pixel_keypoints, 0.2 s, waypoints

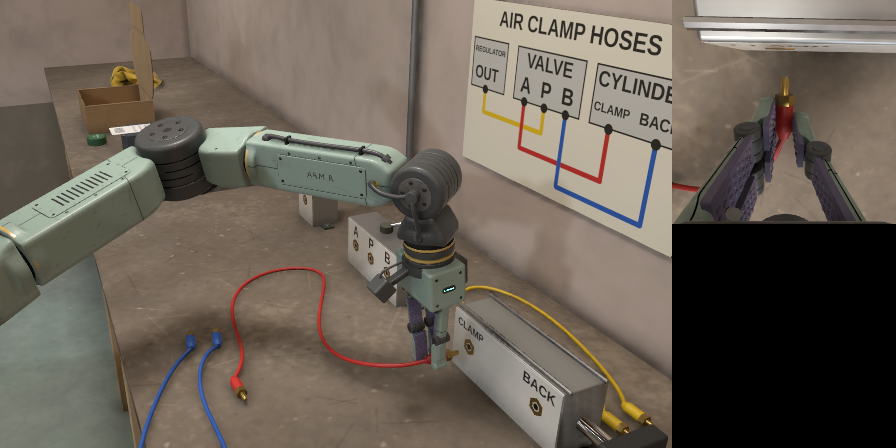R 131 172 892, 10 89 44, 42 36 -83, 14. Base. Camera 579, 0 -92 -40

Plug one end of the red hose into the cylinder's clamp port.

R600568510599676504606687516 B499500500
